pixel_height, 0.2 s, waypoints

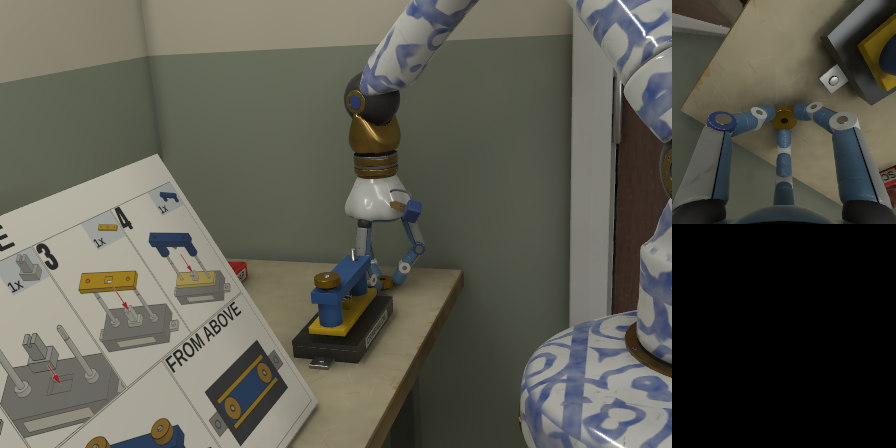R 37 391 1037, 0 100 -1, -100 0 6, 24, tips 0 -20 146, 18 10 146, -17 10 146. Base. Camera 408, -2 29 96, 100 7 0

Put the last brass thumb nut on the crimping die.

R382276017500500500485t500508497i489495496m511494495 B500500500
